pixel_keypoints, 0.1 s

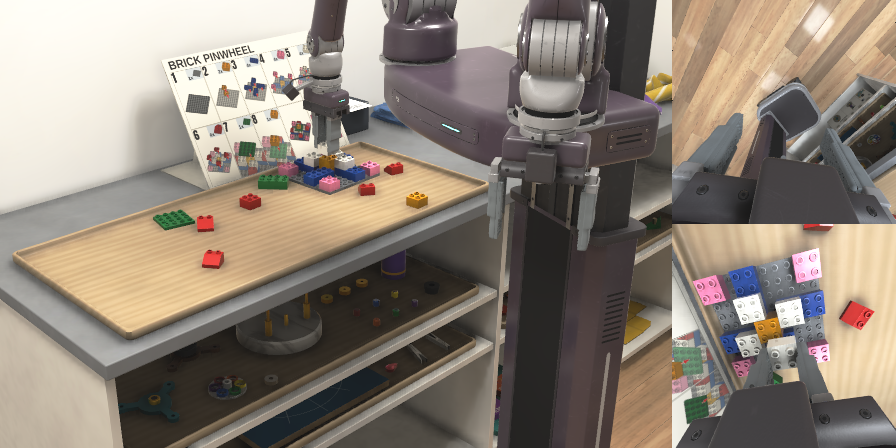R -20 -174 2012, 1 91 42, 69 29 -66, 30. L 245 9 1121, 1 92 39, -94 -13 32, 94. Base. Camera 742, -1 -92 -40

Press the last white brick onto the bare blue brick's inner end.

R484309497482388492488391502 L709368500654501500748519500 B500500500
